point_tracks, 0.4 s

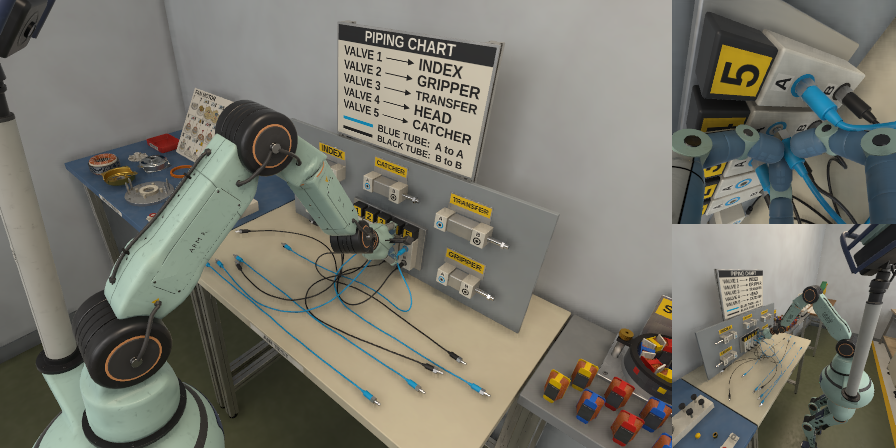R 143 55 1159, 44 10 89, -46 88 12, 7, tips 0 -9 129, 12 7 132, -11 3 133. Base. Camera 799, 0 -84 -55
0: (371.5, 240.1, 1.052)
1: (389.9, 238.7, 1.157)
2: (385.2, 247.4, 1.161)
3: (0.000, -0.009, 0.129)
4: (0.012, 0.007, 0.132)
5: (-0.011, 0.003, 0.133)
base: (0.000, 0.000, 0.000)

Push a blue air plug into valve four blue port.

0: (370.3, 242.1, 1.054)
1: (390.9, 237.0, 1.156)
2: (384.8, 248.8, 1.163)
3: (0.000, -0.018, 0.133)
4: (0.015, 0.009, 0.132)
5: (-0.015, 0.009, 0.132)
